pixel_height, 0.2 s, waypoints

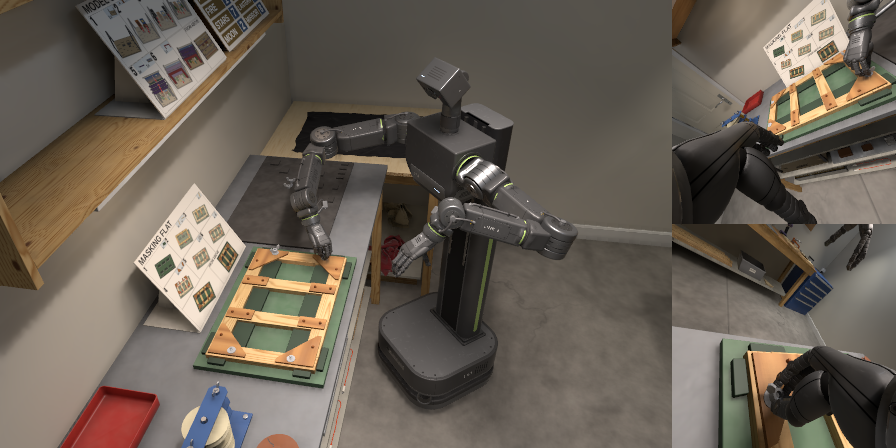R -79 1181 1405, -1 100 2, 55 2 -84, 7, tips 11 28 104, 21 48 105, 6 47 105, -8 36 47, -18 35 43. L 181 1016 1148, 0 100 0, 97 0 23, 81, tips 13 10 103, 18 -89 104, 3 -90 105, -11 -90 102, -24 -88 86. Base. Camera 1243, -2 60 80, 100 3 0

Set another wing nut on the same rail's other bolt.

R323254061499560500493t505514496i497489496m500497499r500499500l500500500 L410265226500500500500 B500500500
